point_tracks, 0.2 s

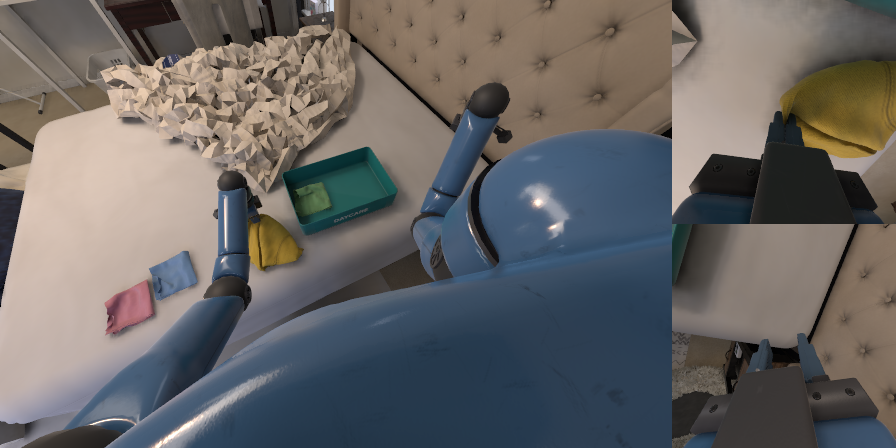R 396 -272 719, 24 1 97, 40 -91 -10, 38. L -306 -21 850, -3 43 90, 45 81 -37, 5. Base. Camera 809, 0 -47 -88
0: (471.2, 121.5, 0.602)
1: (454.2, 146.7, 0.722)
2: (462.5, 129.6, 0.716)
10: (243.7, 201.1, 0.742)
11: (255.5, 220.3, 0.845)
12: (253.4, 214.9, 0.855)
base: (0.000, 0.000, 0.000)

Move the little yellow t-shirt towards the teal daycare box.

0: (471.3, 121.5, 0.602)
1: (454.2, 146.7, 0.722)
2: (462.5, 129.6, 0.716)
10: (243.5, 199.7, 0.760)
11: (255.4, 219.2, 0.861)
12: (253.5, 214.4, 0.871)
